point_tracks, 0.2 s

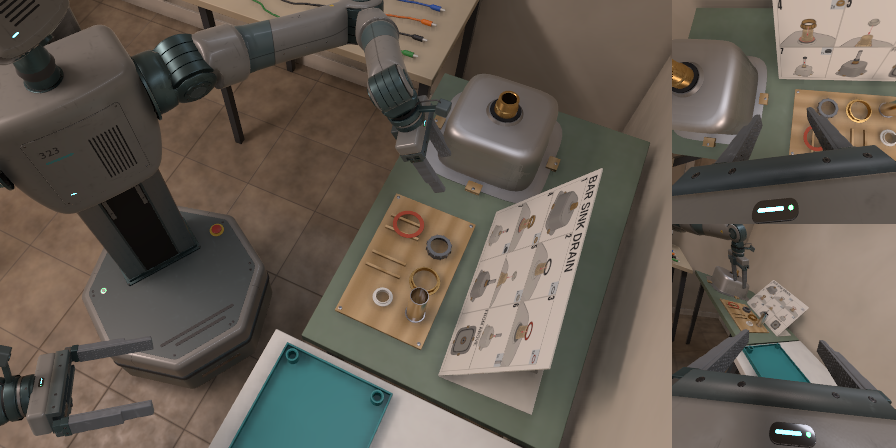R -311 245 963, 97 -14 21, 25 55 -79, 128. L 228 -118 1278, 49 52 70, -22 85 -47, 84. Base. Camera 1194, -2 -50 -87
0: (65.8, 387.7, 0.938)
1: (144.3, 341.0, 1.022)
2: (143.9, 409.9, 0.905)
10: (418.5, 133.7, 1.194)
11: (436.8, 188.2, 1.253)
12: (443.5, 149.3, 1.303)
base: (0.000, 0.000, 0.000)

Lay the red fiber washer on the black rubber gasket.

0: (65.6, 387.8, 0.938)
1: (144.2, 341.1, 1.022)
2: (143.8, 410.1, 0.905)
10: (397.0, 164.1, 1.219)
11: (412.7, 218.1, 1.276)
12: (424.9, 180.0, 1.325)
